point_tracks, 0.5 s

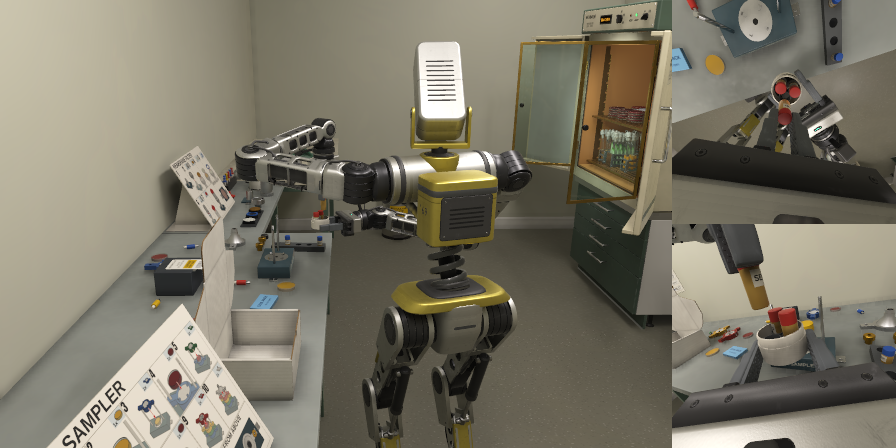R -51 3 1818, -94 11 -33, -35 -28 89, 57. L -37 -89 1779, 1 96 30, 54 -25 80, 17. Base. Camera 687, -1 -95 -30
0: (353.8, 219.9, 1.857)
1: (322.9, 227.6, 1.783)
2: (315.2, 220.8, 1.852)
10: (322.7, 156.7, 1.744)
11: (326.6, 193.4, 1.794)
12: (319.9, 195.9, 1.764)
base: (0.000, 0.000, 0.000)

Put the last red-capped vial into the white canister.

0: (353.8, 219.8, 1.857)
1: (322.5, 227.0, 1.787)
2: (315.7, 221.1, 1.847)
10: (323.3, 167.9, 1.755)
11: (326.8, 204.1, 1.804)
12: (320.8, 206.6, 1.776)
